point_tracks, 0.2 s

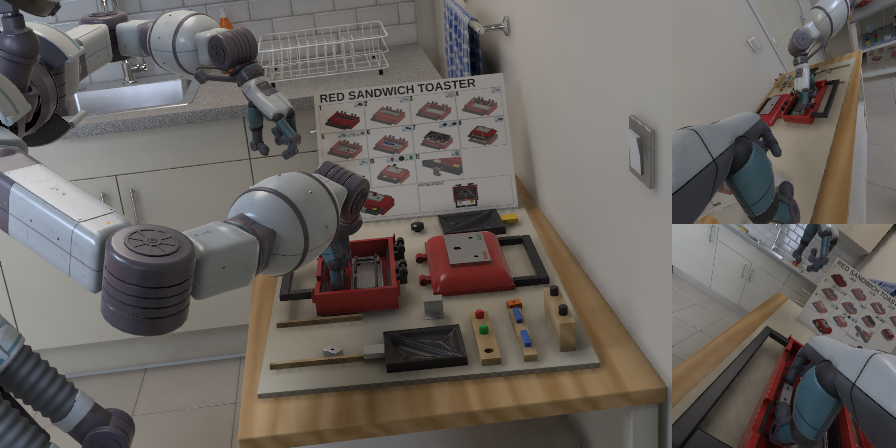R 4 105 1780, 10 92 39, 0 -39 92, 21, tips 24 29 133, 25 86 135, 9 54 90. L -125 -143 2039, 12 93 35, -73 -16 66, 28, tips 24 -25 134, 24 -92 136, 9 -54 92. Base. Camera 754, -11 -93 -35
0: (330.7, 220.5, 1.734)
1: (337.2, 284.8, 1.762)
2: (337.2, 275.1, 1.799)
3: (0.024, 0.029, 0.133)
4: (0.025, 0.086, 0.135)
5: (0.009, 0.054, 0.090)
10: (268.3, 100.7, 1.998)
11: (268.5, 154.5, 2.055)
12: (284.1, 157.0, 2.024)
13: (0.024, -0.025, 0.134)
14: (0.024, -0.092, 0.136)
15: (0.009, -0.054, 0.092)
base: (0.000, 0.000, 0.000)

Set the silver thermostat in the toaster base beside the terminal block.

0: (329.1, 210.6, 1.713)
1: (335.7, 275.0, 1.744)
2: (335.8, 267.0, 1.775)
3: (0.024, 0.032, 0.132)
4: (0.026, 0.084, 0.135)
5: (0.009, 0.054, 0.092)
10: (268.3, 100.9, 1.998)
11: (268.5, 154.6, 2.055)
12: (284.0, 157.2, 2.024)
14: (0.024, -0.092, 0.135)
